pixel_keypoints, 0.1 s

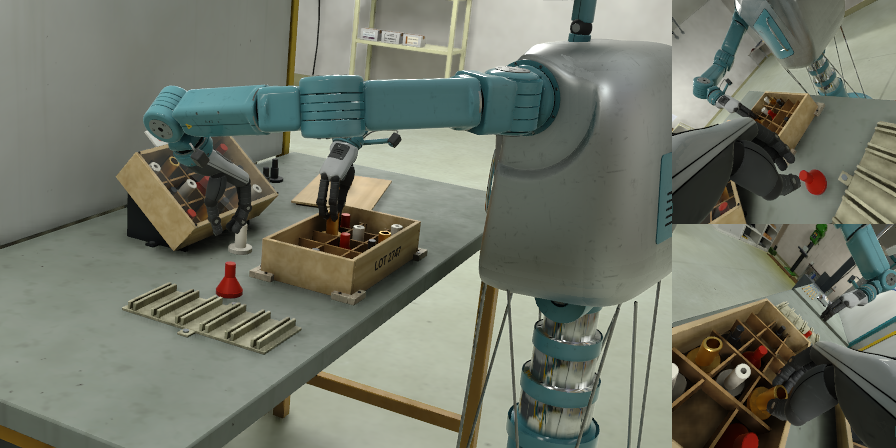R -4 -24 1870, -10 95 30, -46 22 -86, 16, tips 15 30 124, 24 60 125, 7 62 125. L -185 2 1581, -8 95 30, -74 15 -66, 15, tips 15 -31 125, 23 -62 125, 7 -62 125. Base. Camera 628, 8 -95 -30

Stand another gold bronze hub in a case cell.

R503404502499489499494492506t501514496i499494498m499491496 L393398500380503499399498501t500500500i500500499m500500500 B500500500
